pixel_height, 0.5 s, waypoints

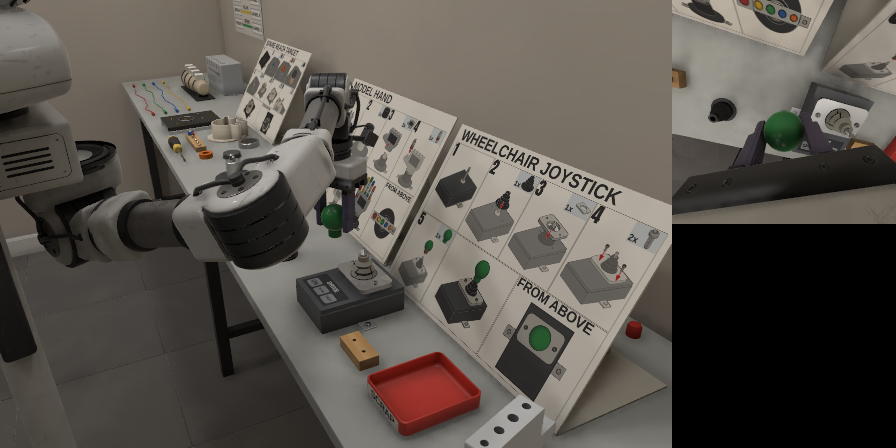R -19 429 908, -1 100 0, 80 0 -60, 46. Base. Camera 541, -2 43 90, 100 4 0

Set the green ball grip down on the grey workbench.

R325239059501500500490
